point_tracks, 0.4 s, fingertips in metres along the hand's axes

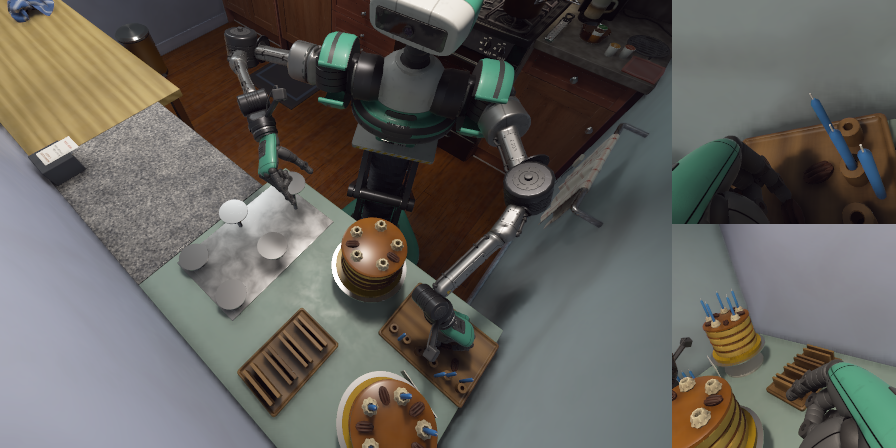R -88 -96 756, 69 58 43, -35 79 -50, 60, tips 15 -5 124, 15 98 125, 6 44 74, -10 40 66, -22 39 60. L 293 318 808, -4 58 81, -97 -23 11, 17, tips 15 -24 125, 15 -67 125, 6 -43 68, -10 -41 61, -21 -40 55. Base. Camera 887, 1 -50 -87
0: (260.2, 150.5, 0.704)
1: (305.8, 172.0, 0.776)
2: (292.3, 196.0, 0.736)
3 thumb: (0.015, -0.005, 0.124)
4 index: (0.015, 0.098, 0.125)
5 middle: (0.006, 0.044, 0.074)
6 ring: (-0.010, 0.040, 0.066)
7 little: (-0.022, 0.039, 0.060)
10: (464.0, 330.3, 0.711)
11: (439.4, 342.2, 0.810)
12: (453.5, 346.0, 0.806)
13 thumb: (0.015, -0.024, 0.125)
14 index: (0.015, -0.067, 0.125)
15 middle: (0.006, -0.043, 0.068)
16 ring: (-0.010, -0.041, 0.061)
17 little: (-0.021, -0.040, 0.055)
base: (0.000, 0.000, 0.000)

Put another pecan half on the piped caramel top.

0: (260.3, 150.5, 0.704)
1: (305.8, 172.0, 0.776)
2: (292.4, 195.9, 0.736)
3 thumb: (0.015, -0.004, 0.124)
5 middle: (0.006, 0.044, 0.073)
6 ring: (-0.010, 0.040, 0.065)
10: (465.8, 329.1, 0.702)
11: (443.6, 342.0, 0.801)
12: (452.1, 344.3, 0.798)
13 thumb: (0.016, -0.029, 0.124)
14 index: (0.016, -0.062, 0.124)
16 ring: (-0.011, -0.042, 0.060)
17 little: (-0.020, -0.039, 0.056)
